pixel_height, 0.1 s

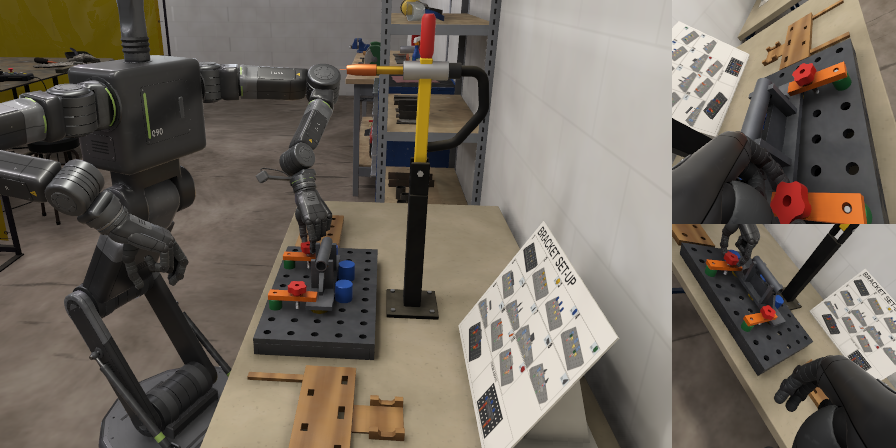R -331 499 927, 0 100 0, 93 0 36, 42, tips 15 18 124, 24 75 125, 6 75 125, -10 40 66, -22 39 59. L -67 607 1306, 0 100 1, -43 -1 90, 22, tips 15 -20 124, 15 -69 125, 7 -45 62, -10 -43 56, -22 -42 51. Base. Camera 670, 0 39 92, 100 0 0

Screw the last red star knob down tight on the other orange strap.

R155278171t500500500m500500500r500500500l500500500 L308245063500502500501t500501500i500499500m500501500r500500500l501501501 B500500500
